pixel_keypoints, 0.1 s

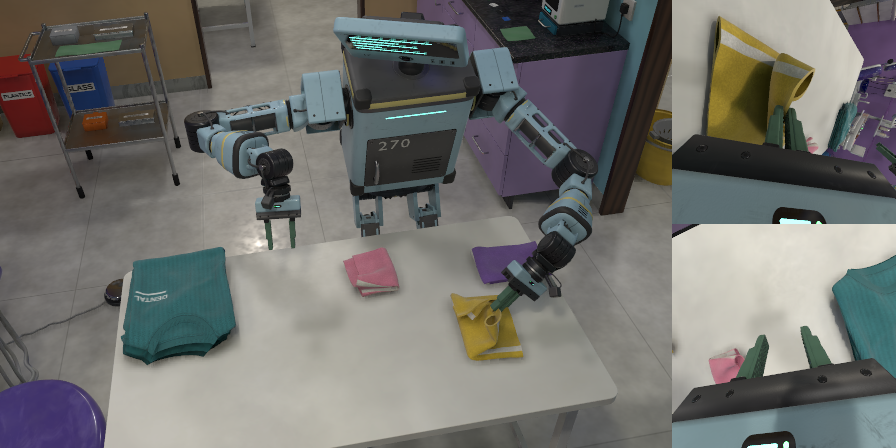R -139 51 1672, 6 96 29, -100 7 -2, 46. L 416 214 1681, -65 72 23, -72 -50 -48, 5. Base. Camera 2172, -5 -76 -65

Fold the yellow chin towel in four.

R441461500 L698581509662625507666629505 B500500500
